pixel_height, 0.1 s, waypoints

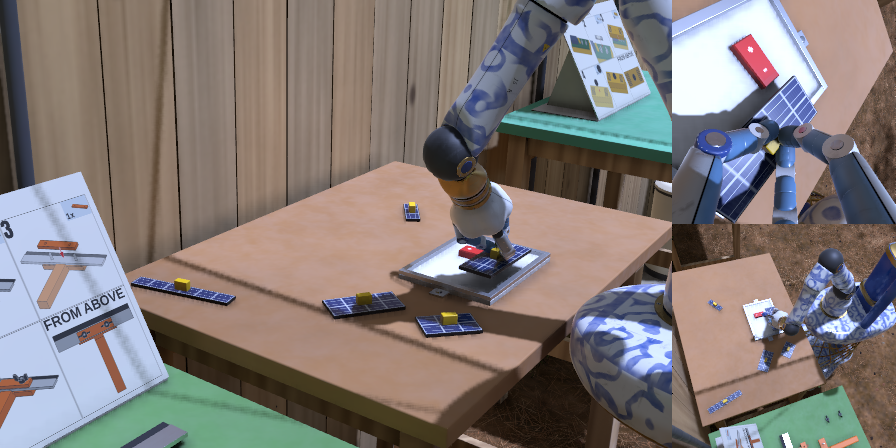R 263 527 1309, 41 73 54, 91 -30 -28, 3, tips 0 -14 147, 3 1 144, -9 7 147. Camera 592, 1 36 93, 100 -2 0

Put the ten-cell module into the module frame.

R498243065500500500497t500513493i497500499m512484490
